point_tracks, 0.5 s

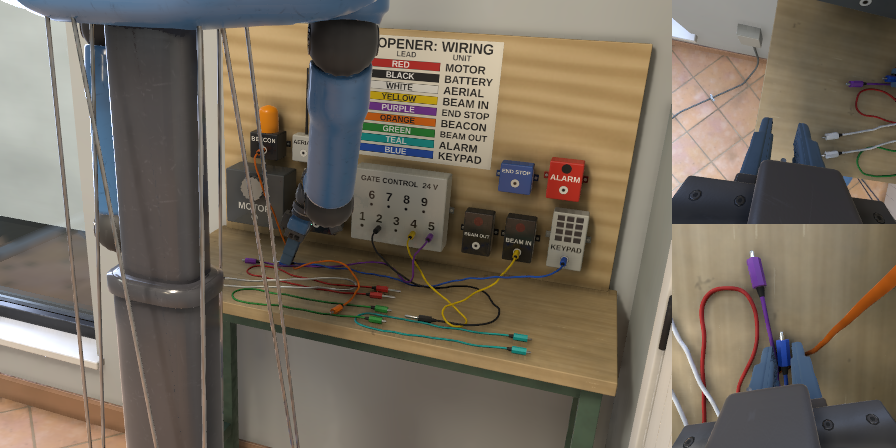R -121 84 1758, -35 86 37, 19 -33 93, 19. L -397 -63 1661, 11 75 65, 94 14 -32, 26. Base. Camera 699, 3 -94 -34
0: (302.6, 215.2, 1.713)
1: (285.0, 259.2, 1.740)
2: (288.9, 253.5, 1.776)
10: (154.8, 155.8, 1.582)
11: (177.0, 198.0, 1.653)
12: (160.5, 195.5, 1.668)
base: (0.000, 0.000, 0.000)

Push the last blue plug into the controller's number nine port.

0: (302.6, 215.6, 1.714)
1: (286.0, 258.2, 1.749)
2: (288.0, 255.2, 1.768)
10: (154.8, 155.9, 1.582)
11: (177.0, 198.0, 1.653)
12: (160.5, 195.5, 1.668)
